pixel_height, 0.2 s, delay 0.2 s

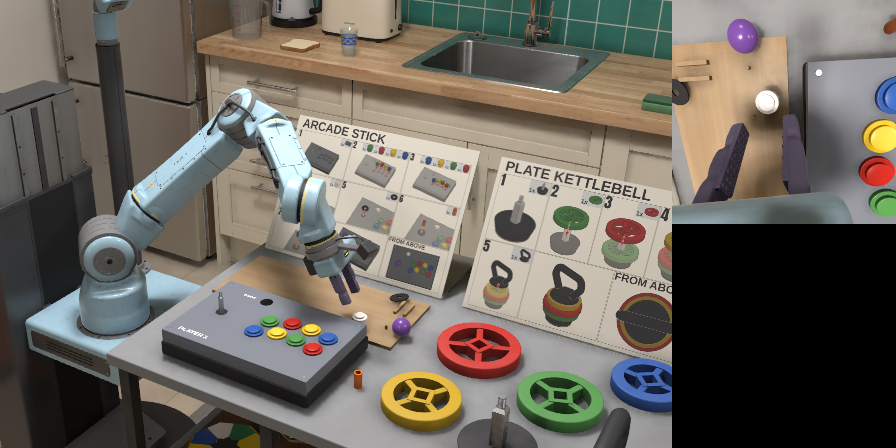R 22 827 1386, 39 91 -16, -37 0 -93, 35. Camera 912, 0 44 90, 100 -1 0

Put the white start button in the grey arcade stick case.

R349307061500500500500
